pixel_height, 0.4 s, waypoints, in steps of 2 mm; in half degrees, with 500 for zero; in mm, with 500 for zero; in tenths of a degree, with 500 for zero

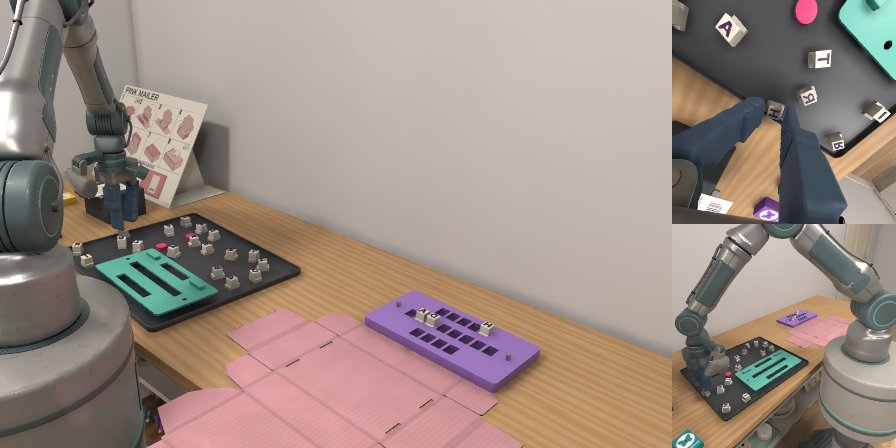R -501 562 1337, -1 100 -1, -45 -1 -89, 25. Base. Camera 1371, 1 38 92, 100 -2 0

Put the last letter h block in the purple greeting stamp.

R120230394500502500500 B500500500
